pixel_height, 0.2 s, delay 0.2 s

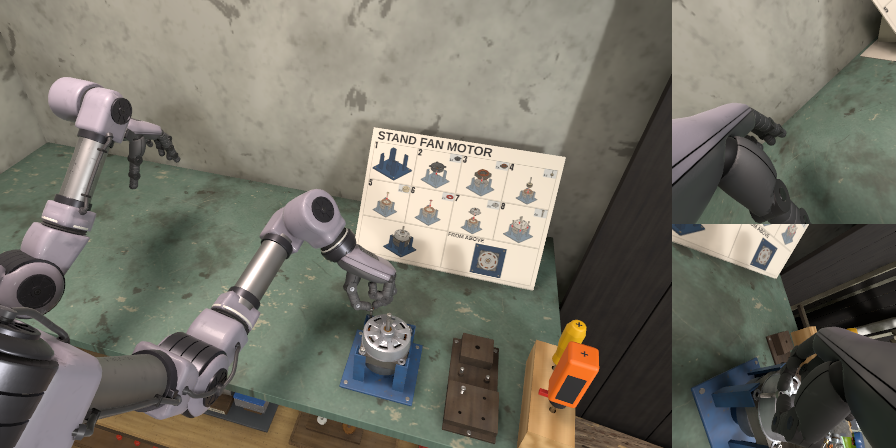R 82 692 579, 7 91 -42, 99 0 16, 0, tips 15 36 109, 21 53 110, 5 45 64, -12 42 57, -28 39 52. L -374 574 856, 0 100 0, -44 0 -90, 96, tips 15 12 123, 26 -105 124, 5 -106 125, -16 -106 122, -40 -102 103. Base. Camera 810, 1 64 77, 100 -2 0

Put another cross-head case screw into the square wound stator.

R373311113501500501501t501506497i500495497m500500500r500500500l500499501 L153168236 B500500500
